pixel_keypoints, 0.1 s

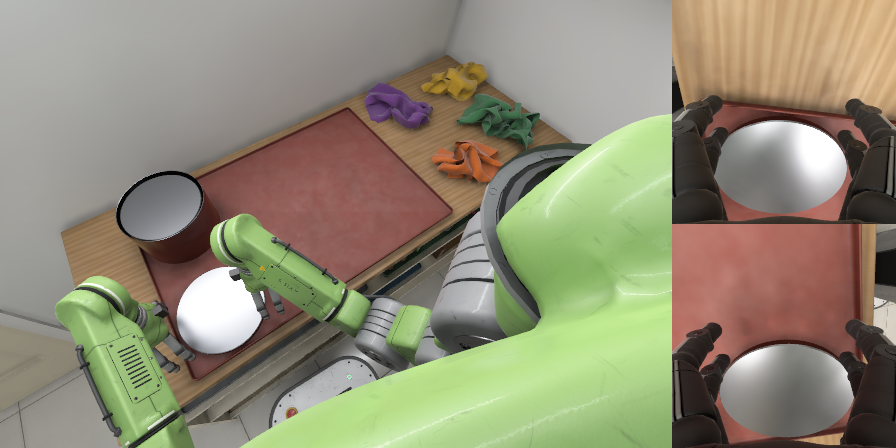R -170 153 767, 0 50 87, 34 82 -47, 120, tips 18 -68 147, 18 68 146, -18 68 146, -18 -68 147. L -377 255 707, -1 50 87, -65 -66 38, 120, tips 18 68 146, 18 -68 147, -18 -69 147, -18 68 147. Base. Head -30 60. Camera 788, 0 -50 -87

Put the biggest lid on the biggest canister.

R421567517425558512437631517t500500500i500500500m500500500r500500500 L308651516323635512349704516t500500500i500500500m500500500r500500500 B500500500
